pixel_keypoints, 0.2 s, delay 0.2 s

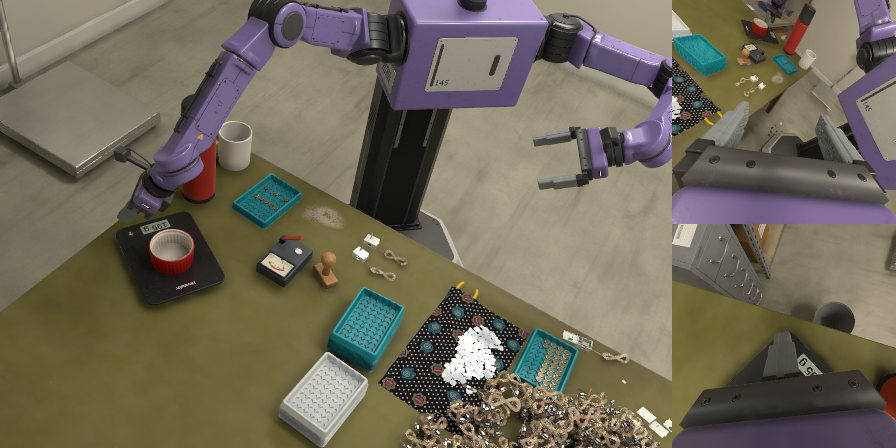R -436 -17 1445, -65 49 58, 8 -72 69, 0. L 424 -128 1430, -93 14 34, 4 -89 46, 94. Camera 1168, 14 -68 -72

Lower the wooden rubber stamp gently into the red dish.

R346435462316493461316482461 L765391500
